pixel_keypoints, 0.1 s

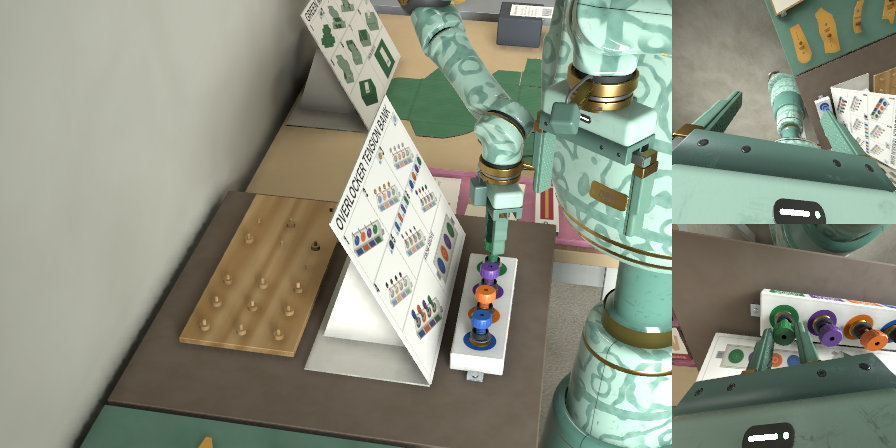R 260 27 1833, 0 85 53, 14 52 -84, 29. L 267 -25 1193, 1 85 53, -66 -39 64, 110. Base. Camera 1080, -1 -85 -53

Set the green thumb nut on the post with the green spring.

R662432501653516499659536503 L761312500 B500500500
